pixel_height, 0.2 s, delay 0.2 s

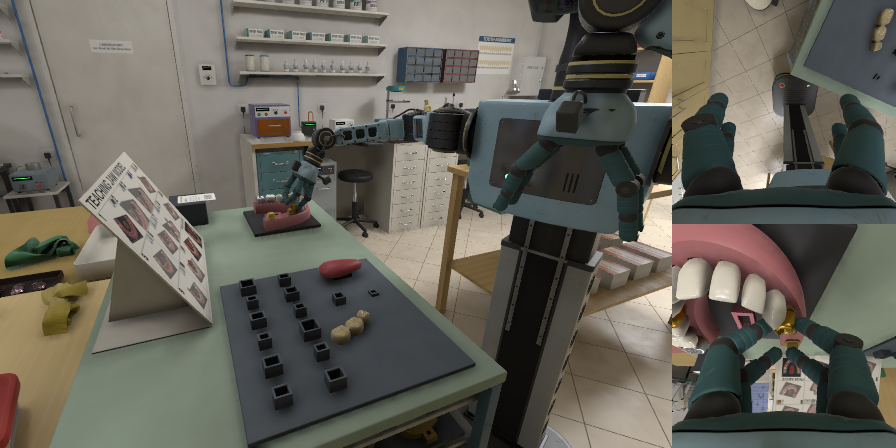R -138 340 1024, -45 85 -27, 50 0 -87, 19, tips 18 -17 132, 19 18 132, -19 10 129, -19 -10 129. L 275 138 393, 0 100 0, -69 0 72, 112, tips 19 66 131, 19 -66 131, -19 -66 131, -19 66 131. Base. Camera 418, 0 37 93, 100 0 0

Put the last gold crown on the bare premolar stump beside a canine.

R291203076500500500485t500502499i500495499m500500500r500500500 L563209280500500500500 B500500500
